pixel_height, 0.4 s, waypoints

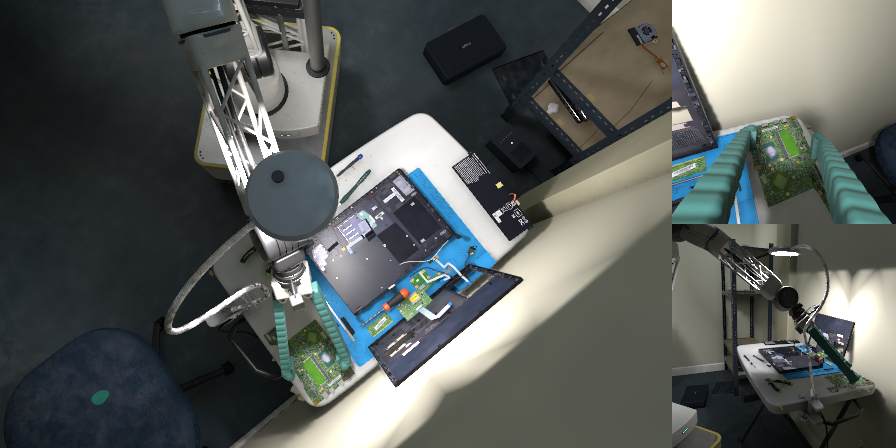R -63 1032 -162, 13 72 -68, -98 0 -19, 108. Camera 1074, -1 98 18, 100 1 0

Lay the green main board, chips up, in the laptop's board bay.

R315363025500500500500
